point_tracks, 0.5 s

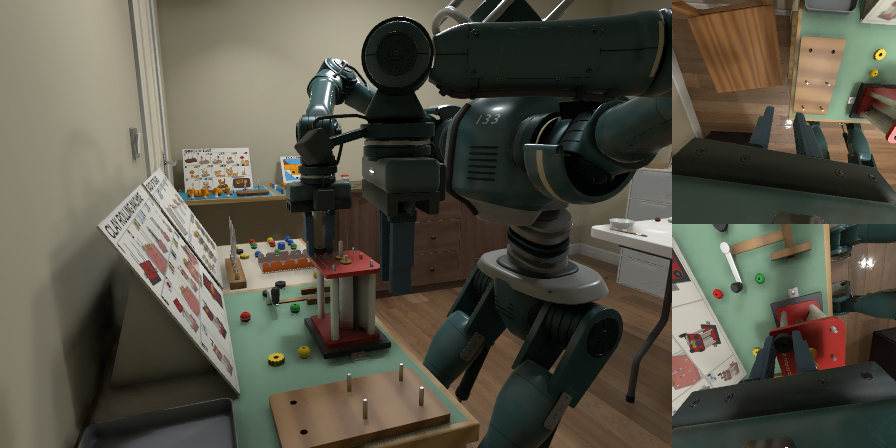R -30 44 783, 1 98 21, 95 -8 29, 24. L 60 52 433, 2 98 22, -14 -22 97, 29. Base. Camera 372, -1 -98 -22
0: (317.1, 182.0, 0.758)
1: (307.1, 247.6, 0.777)
2: (330.0, 245.4, 0.790)
10: (395.7, 155.6, 0.407)
11: (387.7, 266.3, 0.457)
12: (400.7, 282.2, 0.410)
base: (0.000, 0.000, 0.000)

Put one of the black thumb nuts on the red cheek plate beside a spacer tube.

0: (316.3, 181.4, 0.757)
1: (302.3, 247.5, 0.774)
2: (333.1, 244.6, 0.791)
10: (395.5, 155.4, 0.407)
11: (387.6, 266.1, 0.457)
12: (400.5, 281.9, 0.410)
